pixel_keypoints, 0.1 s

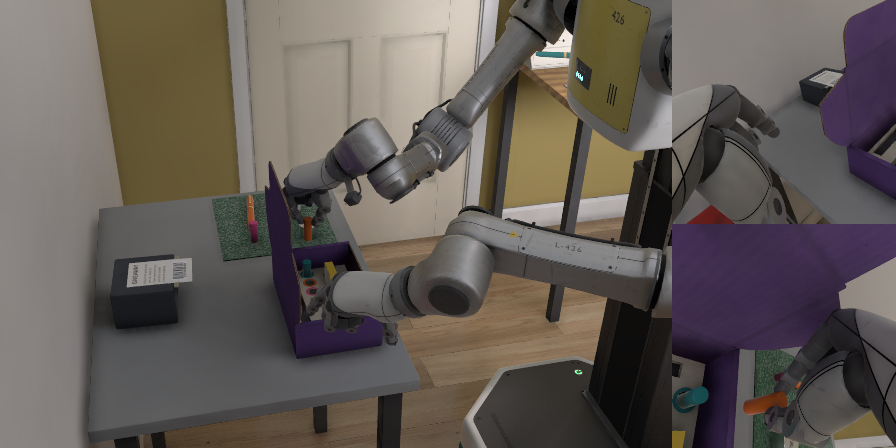R -54 -9 1513, 1 64 77, -97 -18 16, 4, tips 16 36 134, 17 63 135, 7 48 68, -11 47 60. L 22 139 1151, -11 57 82, 96 27 -6, 74, tips 9 10 133, 16 -112 134, 7 -47 80, -11 -43 72. Base. Camera 898, 0 -86 -52

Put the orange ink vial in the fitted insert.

R468453475479520476469516476t501512496i502487495m500500501r500500501 L526580500545656500485630500t500500500i500500501m500500500r500501501 B500500500
